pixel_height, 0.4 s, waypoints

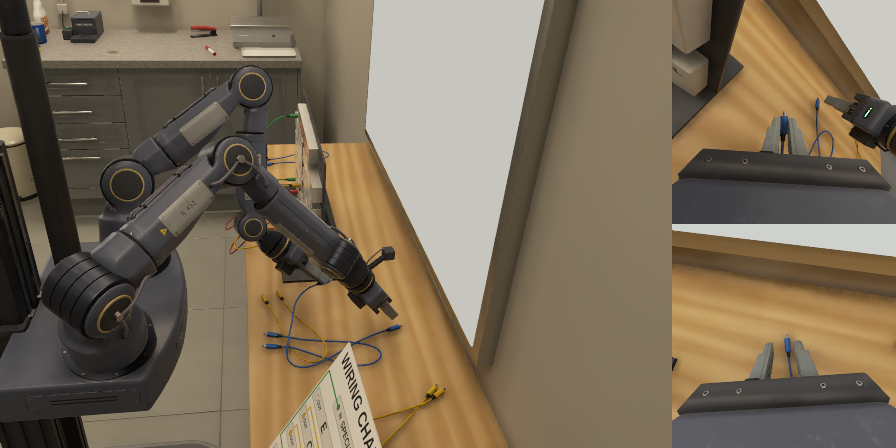R 157 884 1104, 55 80 26, 42 0 -91, 30. L -1 867 1193, 76 65 0, 45 -52 -72, 10. Base. Camera 950, 2 51 86, 100 -4 0

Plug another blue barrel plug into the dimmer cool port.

R391325016500499500500 L321277083500500500490 B500500500
